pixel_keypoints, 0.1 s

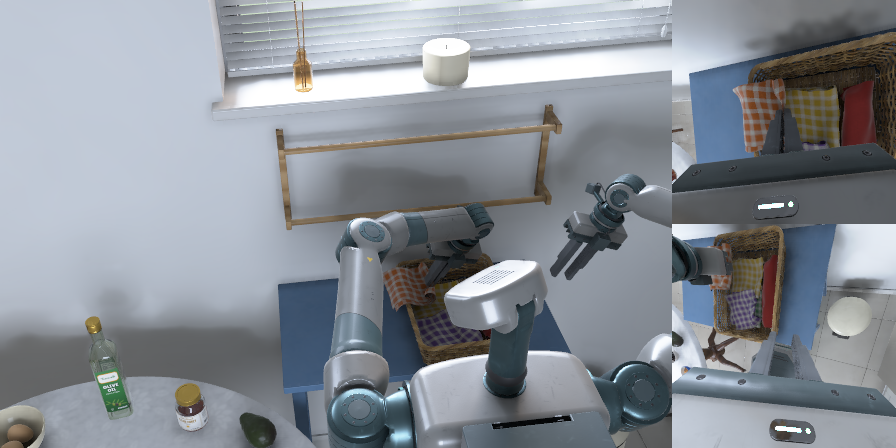R 538 114 1762, -34 70 63, 94 22 26, 29. L 252 148 1961, -31 60 74, 94 11 31, 3. Base. Camera 1364, -5 -81 -58

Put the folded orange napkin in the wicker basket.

R751518500 L623545503604583502599583503 B500500500
